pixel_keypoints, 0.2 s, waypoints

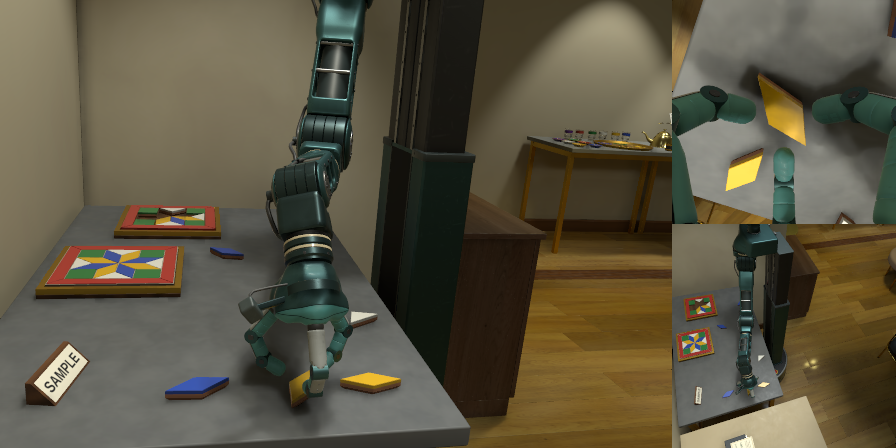R -42 198 770, -7 96 27, -27 -28 92, 48, tips 0 -33 137, 28 16 136, -28 16 136. Base. Camera 419, 7 -96 -27

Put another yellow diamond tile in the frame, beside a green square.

R471608502471755510461721495t500505500i495497500m504498500 B500500500
